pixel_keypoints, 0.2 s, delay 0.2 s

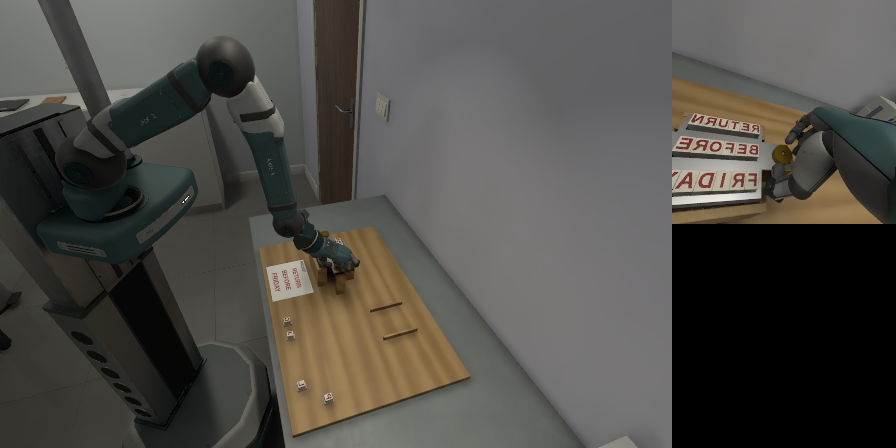R 8 129 941, 5 63 77, 98 13 -17, 22, tips 16 22 107, 17 73 108, 6 43 73. Base. Camera 773, 1 -79 -61

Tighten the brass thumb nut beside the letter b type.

R502521513496565495508565502t500499500i500500500m500500501
